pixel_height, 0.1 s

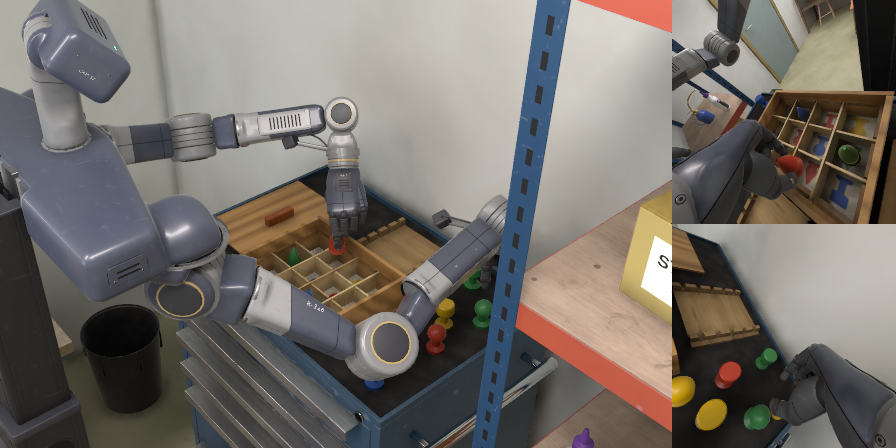R 285 995 1223, -1 100 2, 29 -2 96, 18, tips 15 24 125, 15 70 125, 6 44 74, -10 40 66, -21 39 60. L 5 990 1333, 0 100 2, -6 -2 100, 14, tips 15 -27 125, 15 -67 126, 6 -45 64, -10 -41 58, -22 -41 52. Base. Camera 1090, 0 58 81, 100 0 0

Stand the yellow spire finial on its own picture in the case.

R507281086500504498500t500500500i500500500m500500500r500499500l500500500 L336241088500506500486t501491498i501509498m500500500r500500500l500500500 B500500500
